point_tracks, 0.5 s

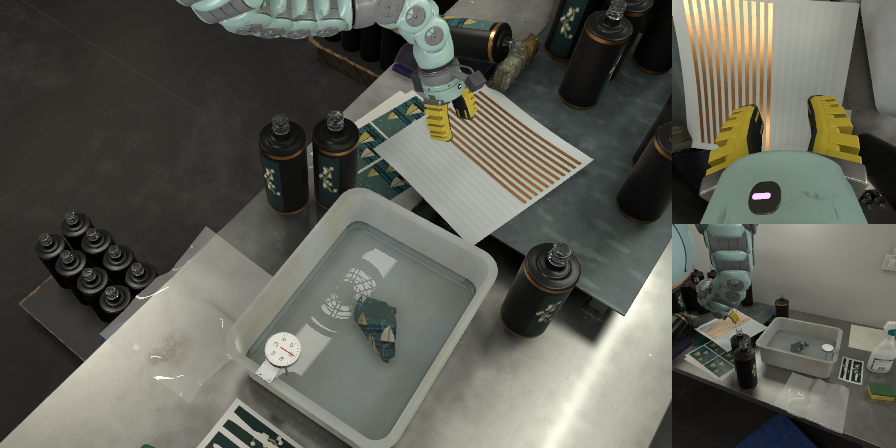R 214 -182 1149, 34 74 58, -65 63 -41, 50. Camera 1023, 0 -55 -83
0: (436.5, 63.5, 1.079)
1: (464.2, 111.3, 1.164)
2: (441.9, 133.2, 1.135)

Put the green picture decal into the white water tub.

0: (432.7, 84.3, 1.119)
1: (459.7, 129.2, 1.203)
2: (438.3, 150.5, 1.175)
